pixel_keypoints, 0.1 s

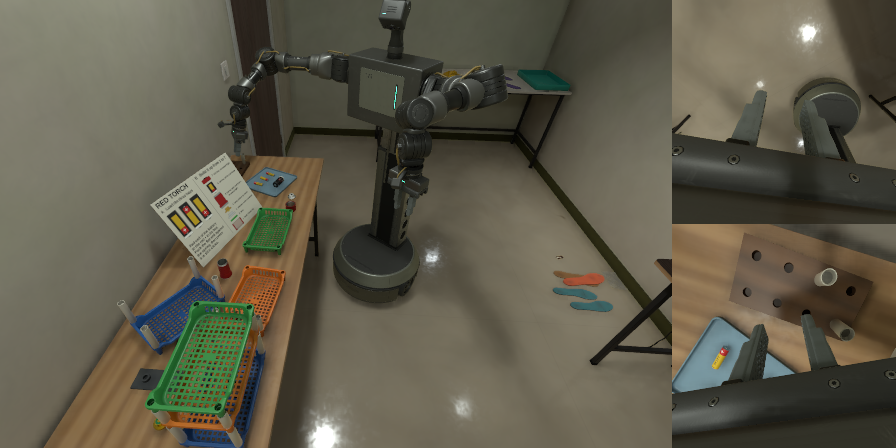R -511 -371 1681, -24 80 54, -42 -59 69, 36. L 207 -50 999, 0 76 64, -67 -48 57, 36. Base. Camera 943, 1 -76 -65

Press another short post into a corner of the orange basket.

R400361523398397520397390521 L572424500 B500500500
